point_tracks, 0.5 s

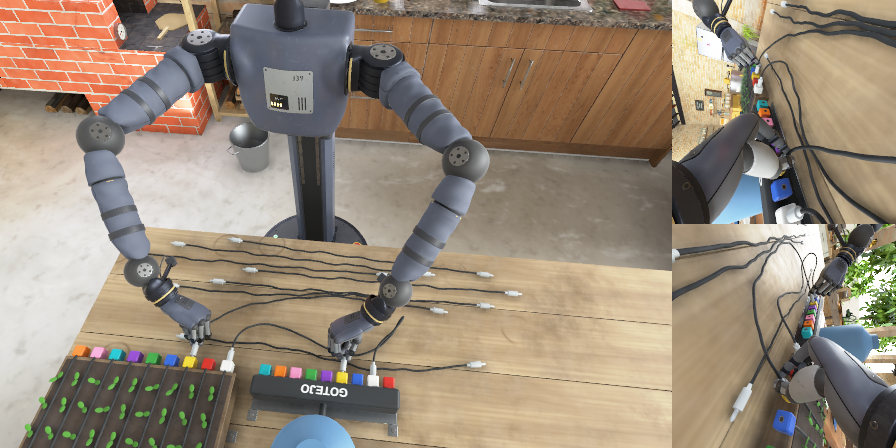R -341 288 973, -4 93 36, 100 6 -5, 0, tips 16 37 125, 17 53 126, 6 43 73, -10 40 65, -21 39 59. L 19 318 952, -4 94 34, 100 6 -3, 0, tips 16 -37 125, 17 -53 126, 6 -43 73, -10 -40 65, -21 -39 58. Base. Camera 990, 1 -61 -79
0: (192.0, 298.0, 0.929)
1: (192.4, 339.8, 0.973)
2: (200.3, 340.4, 0.972)
3: (0.016, 0.037, 0.125)
4: (0.017, 0.053, 0.126)
5: (0.006, 0.043, 0.073)
6: (-0.010, 0.040, 0.065)
7: (-0.021, 0.039, 0.059)
10: (345.6, 312.0, 0.911)
11: (347.1, 355.2, 0.952)
12: (338.8, 354.7, 0.953)
13: (0.016, -0.037, 0.125)
14: (0.017, -0.053, 0.126)
15: (0.006, -0.043, 0.073)
16: (-0.010, -0.040, 0.065)
17: (-0.021, -0.039, 0.058)
base: (0.000, 0.000, 0.000)

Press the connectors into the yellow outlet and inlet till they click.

0: (189.4, 302.8, 0.921)
1: (189.8, 344.8, 0.964)
2: (197.8, 345.4, 0.964)
3: (0.016, 0.051, 0.119)
4: (0.019, 0.039, 0.120)
5: (0.007, 0.044, 0.068)
6: (-0.009, 0.040, 0.059)
7: (-0.021, 0.039, 0.054)
10: (346.0, 316.9, 0.902)
11: (347.6, 360.5, 0.943)
12: (339.2, 359.9, 0.943)
13: (0.016, -0.052, 0.120)
14: (0.019, -0.038, 0.120)
15: (0.006, -0.043, 0.067)
16: (-0.010, -0.040, 0.059)
17: (-0.021, -0.039, 0.054)
